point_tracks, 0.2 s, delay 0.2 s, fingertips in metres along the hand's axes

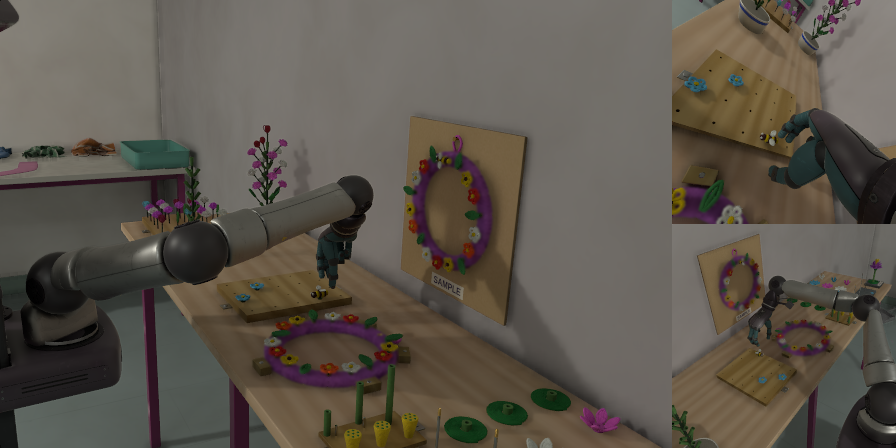R -15 115 1372, -3 96 26, -25 -26 93, 45, tips 15 17 125, 24 77 126, 6 77 125, -10 40 66, -21 40 59. Base. Camera 557, 3 -96 -26
0: (329.5, 222.6, 1.341)
1: (331.6, 281.1, 1.342)
2: (324.4, 270.9, 1.403)
3 thumb: (0.015, 0.017, 0.125)
4 index: (0.024, 0.077, 0.126)
5 middle: (0.006, 0.077, 0.125)
6 ring: (-0.010, 0.040, 0.066)
7 little: (-0.021, 0.040, 0.059)
base: (0.000, 0.000, 0.000)

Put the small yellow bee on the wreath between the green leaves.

0: (322.6, 222.0, 1.366)
1: (328.0, 279.1, 1.370)
2: (314.6, 269.7, 1.426)
